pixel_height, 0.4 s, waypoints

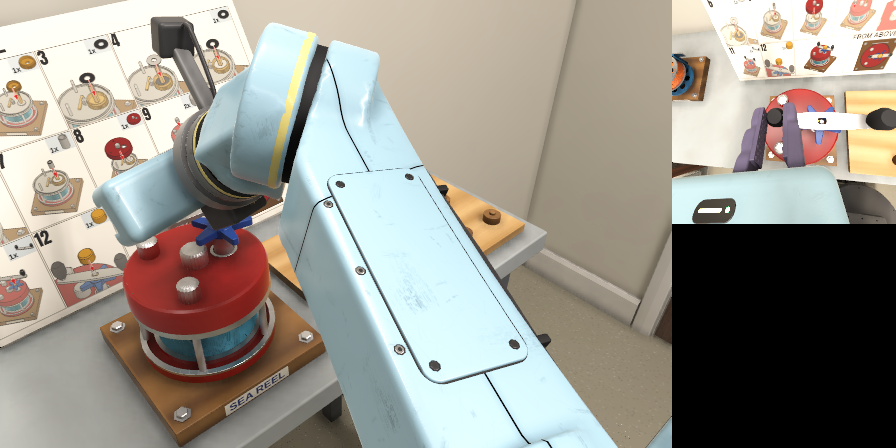R -138 250 392, -62 58 53, 64 -2 77, 18. Camera 449, -1 59 81, 100 1 0

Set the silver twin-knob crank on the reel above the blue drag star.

R168189197500500500482
